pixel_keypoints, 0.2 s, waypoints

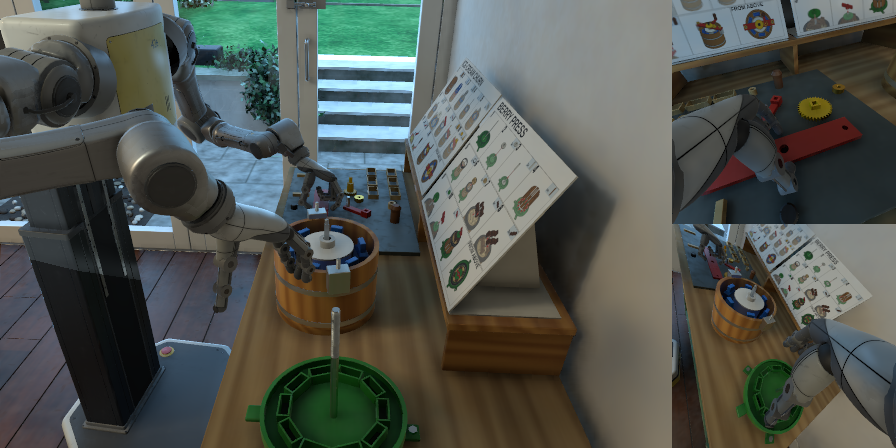R -108 82 672, -2 87 50, 78 -30 55, 104, tips 9 -10 133, 25 112 135, 6 113 135, -11 113 131. L -42 -42 1360, -2 100 7, -100 -2 1, 32, tips 14 -18 124, 17 -84 125, 6 -47 80, -11 -43 71. Base. Camera 1463, 2 -87 -50

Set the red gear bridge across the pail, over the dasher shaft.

R416472500t500500500i500500500m500500500r500500500 L485412500476476500492476500t501495498i500505498m500500500r500500500 B500500500
